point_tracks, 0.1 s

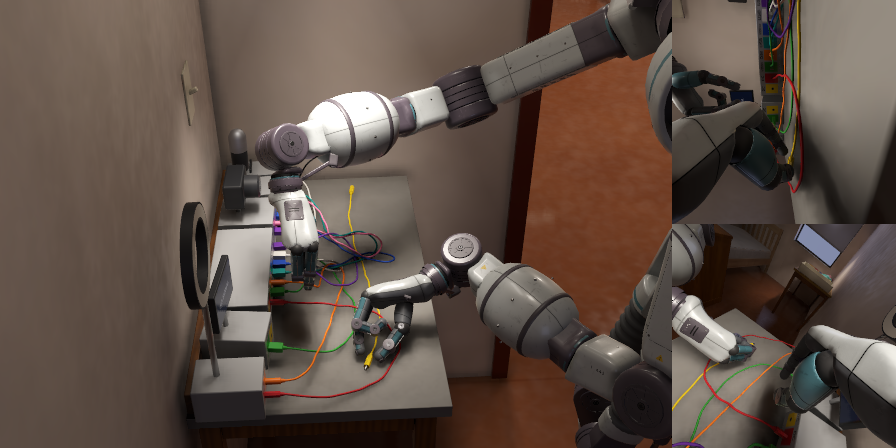R -58 100 1529, 4 82 57, 12 56 -82, 7, tips 22 38 153, 24 77 155, 9 54 93. L 67 240 1514, -34 88 -33, 94 29 -18, 7, tips 21 -38 153, 24 -77 155, 8 -54 93. Base. Camera 1084, -4 -82 -57
0: (300.7, 223.6, 1.461)
1: (304.2, 270.1, 1.541)
2: (305.5, 278.8, 1.518)
3: (0.022, 0.038, 0.153)
4: (0.024, 0.077, 0.155)
5: (0.009, 0.054, 0.093)
10: (389.8, 291.2, 1.554)
11: (376.8, 350.4, 1.512)
12: (363.4, 345.9, 1.517)
13: (0.021, -0.038, 0.153)
14: (0.024, -0.077, 0.155)
15: (0.008, -0.054, 0.093)
base: (0.000, 0.000, 0.000)

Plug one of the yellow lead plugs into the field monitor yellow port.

0: (300.6, 223.4, 1.461)
1: (304.0, 269.9, 1.541)
2: (305.3, 278.7, 1.518)
4: (0.024, 0.078, 0.155)
10: (389.6, 293.6, 1.558)
11: (376.6, 352.7, 1.517)
12: (363.4, 348.3, 1.522)
14: (0.023, -0.077, 0.155)
